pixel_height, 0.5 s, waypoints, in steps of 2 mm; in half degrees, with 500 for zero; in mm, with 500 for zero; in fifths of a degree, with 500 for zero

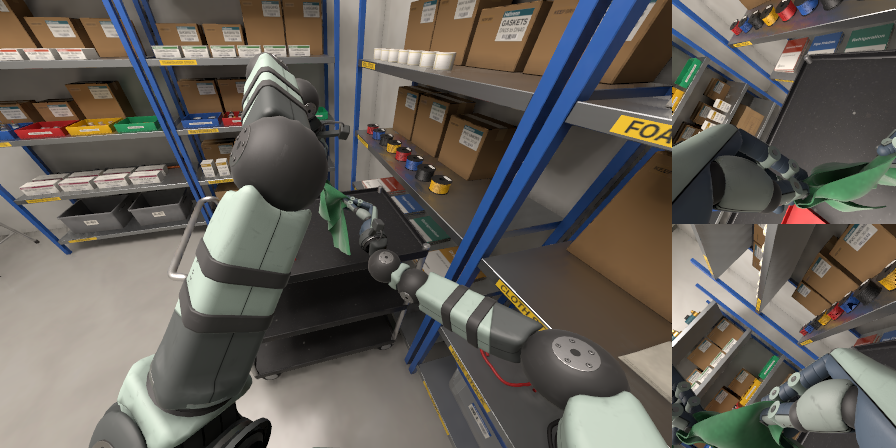R 32 329 500, -76 -23 60, 61 6 79, 0, tips 13 35 106, 20 42 105, 3 39 106, -11 38 102. L -39 273 532, 1 99 -15, -14 -15 -98, 0, tips 15 -35 105, 21 -43 106, 3 -37 105, -11 -38 102. Head 32 39. Camera 1430, 0 63 78, 100 0 0

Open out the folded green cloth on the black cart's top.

R363174582470508494500t503526489i496485493m501493496r500501500 L330172578516522470500t500478490i496514494m501505497r500500500
